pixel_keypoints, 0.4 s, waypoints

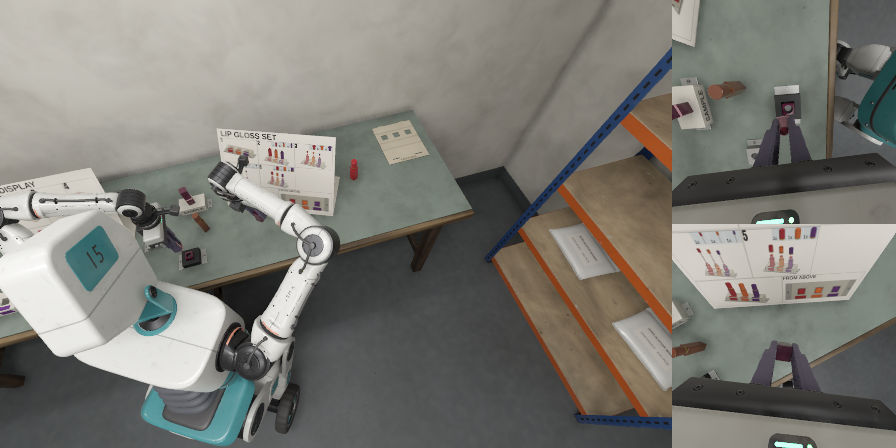R -251 -36 1039, 12 32 94, 94 28 -21, 25. L -537 73 1068, 3 50 87, 33 81 -48, 15. Base. Camera 1836, -4 -50 -86

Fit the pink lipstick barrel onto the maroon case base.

R409461500420481498425483503 L329511508347540511346532504 B500500500
